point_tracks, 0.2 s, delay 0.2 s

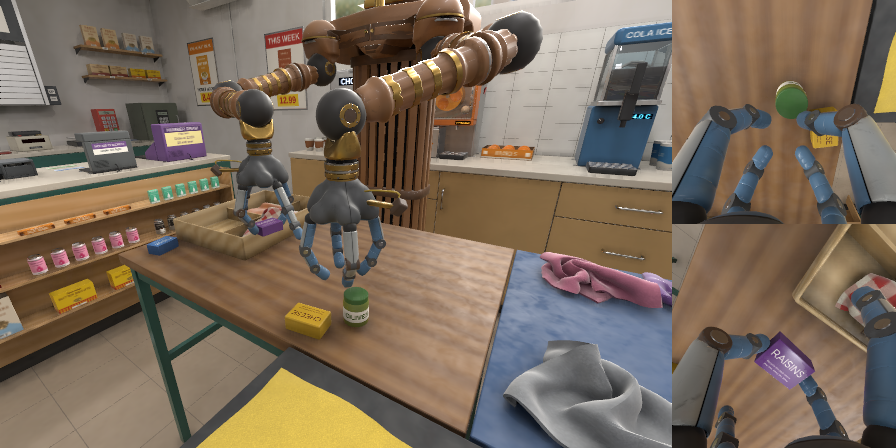R -180 -1 793, 2 93 36, 67 -28 69, 60, tips 0 -39 179, 115 0 177, 0 41 178, -127 0 172. L 14 87 593, 2 93 36, 19 35 -92, 53, tips 0 36 179, 36 0 179, 0 -36 179, -36 0 179. Base. Camera 391, -2 -93 -36
0: (261.6, 177.5, 0.751)
1: (253.3, 227.1, 0.765)
2: (278.6, 218.7, 0.821)
3: (0.000, -0.039, 0.179)
4: (0.115, 0.000, 0.177)
5: (0.000, 0.041, 0.178)
6: (-0.127, 0.000, 0.172)
10: (341.3, 209.3, 0.550)
11: (346.4, 277.1, 0.559)
12: (338.5, 259.2, 0.626)
13: (0.000, 0.036, 0.179)
14: (0.036, 0.000, 0.179)
15: (0.000, -0.036, 0.179)
16: (-0.036, 0.000, 0.179)
base: (0.000, 0.000, 0.000)

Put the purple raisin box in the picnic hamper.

0: (261.4, 177.4, 0.751)
1: (255.7, 226.2, 0.771)
2: (276.3, 219.3, 0.816)
3: (0.000, -0.032, 0.177)
5: (0.000, 0.032, 0.176)
6: (-0.129, 0.000, 0.171)
10: (349.3, 213.0, 0.535)
11: (355.4, 284.5, 0.538)
12: (344.7, 262.0, 0.618)
13: (0.000, 0.043, 0.179)
14: (0.043, 0.000, 0.179)
15: (0.000, -0.043, 0.179)
16: (-0.043, 0.000, 0.179)
